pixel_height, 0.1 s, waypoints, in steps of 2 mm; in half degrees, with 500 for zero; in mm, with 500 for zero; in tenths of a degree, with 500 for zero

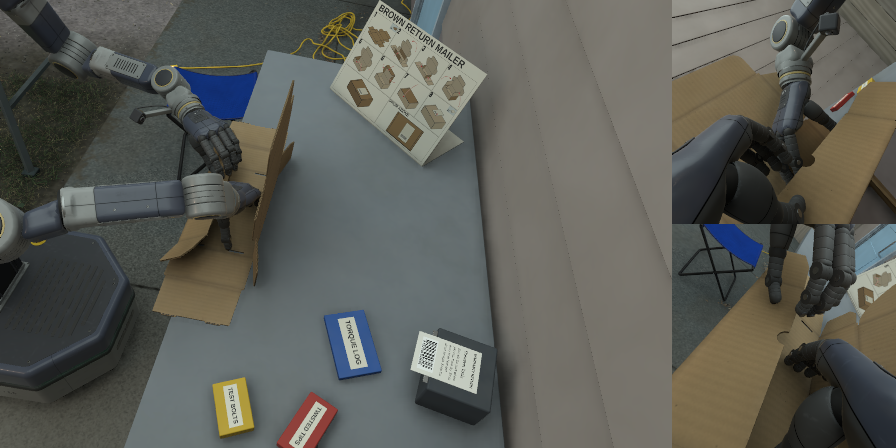R -84 829 645, 16 99 -1, 16 -2 99, 96, tips 15 -12 122, 21 105 124, 4 106 125, -12 107 122, -28 104 103. L -134 786 744, 48 70 -53, -38 71 59, 36, tips 16 -21 123, 21 -72 125, 4 -72 126, -12 -72 122, -28 -75 109. Base. Camera 1663, 12 77 62, 99 -15 0

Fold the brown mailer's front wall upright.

R234225411499500503493t503505501i499501500m503495501l499502499 L220168443500500500522t494521500i500501500m500500500r500500500l500501500 B500500500
